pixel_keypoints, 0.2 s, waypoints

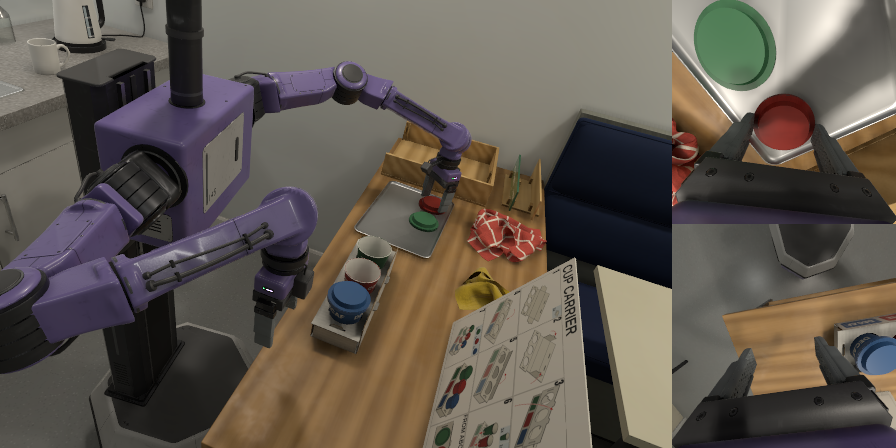R -97 155 756, -16 80 58, 34 -51 79, 82. L 301 -72 1411, -16 80 58, -42 -58 69, 80. Base. Camera 739, 15 -80 -58

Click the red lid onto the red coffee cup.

L608412500589451498605476502
